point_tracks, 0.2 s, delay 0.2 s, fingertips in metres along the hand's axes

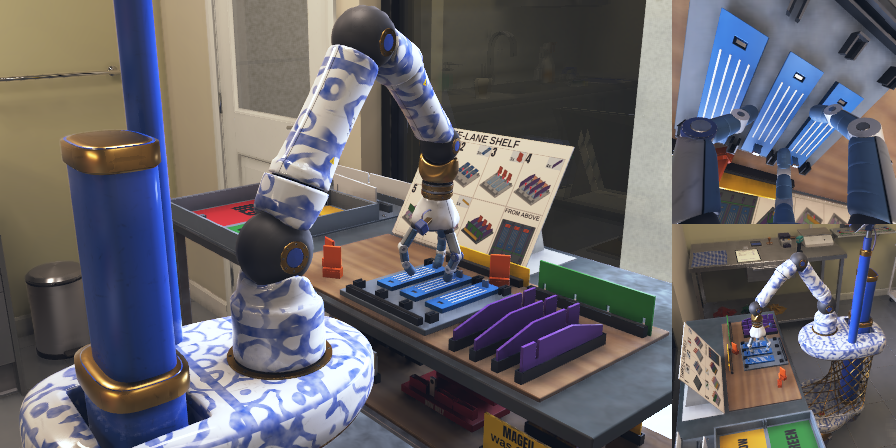R 191 86 1396, -1 94 34, -58 -28 76, 66, tips 0 -42 147, 36 21 147, -35 20 147. Base. Camera 553, -2 -96 -29
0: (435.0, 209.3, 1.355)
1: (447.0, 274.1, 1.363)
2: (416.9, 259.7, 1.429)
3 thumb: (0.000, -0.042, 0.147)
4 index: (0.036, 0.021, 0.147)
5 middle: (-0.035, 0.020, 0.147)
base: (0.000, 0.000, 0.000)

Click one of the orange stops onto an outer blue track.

0: (405.9, 197.0, 1.366)
1: (413.6, 257.2, 1.395)
2: (401.6, 247.4, 1.437)
3 thumb: (0.000, -0.022, 0.147)
4 index: (0.019, 0.011, 0.147)
5 middle: (-0.018, 0.011, 0.147)
